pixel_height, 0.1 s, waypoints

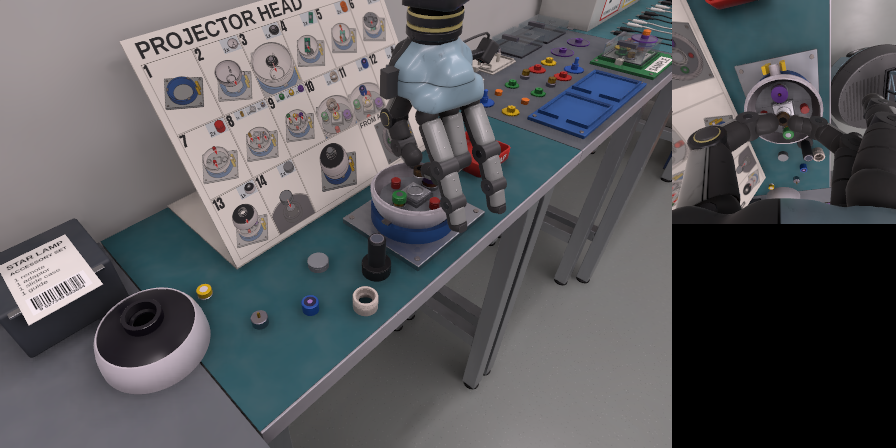R 100 351 508, 1 100 0, 50 0 -87, 10, tips 0 -19 158, 30 107 170, 0 15 160, -30 106 171. Camera 439, -3 66 75, 100 4 0

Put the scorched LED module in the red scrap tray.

R445141098500510500490t500505497i500490505m500492496r500492504
